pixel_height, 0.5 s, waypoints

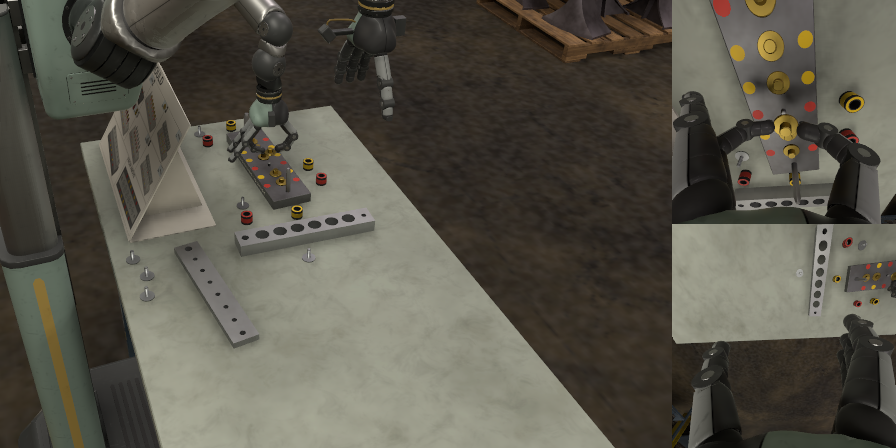R 89 591 1172, 0 100 0, -41 0 91, 126, tips 0 -75 145, 23 74 147, 0 74 147, -23 74 147. L -110 946 1529, 0 100 1, 98 -1 20, 23, tips 0 23 129, 23 -91 138, 0 -18 131, -23 -92 138. Base. Camera 1008, 3 60 80, 100 -6 0

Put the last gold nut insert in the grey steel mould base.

R367091417 L267158045499496500485t500496498i500500500m500505498r500500500 B500500500
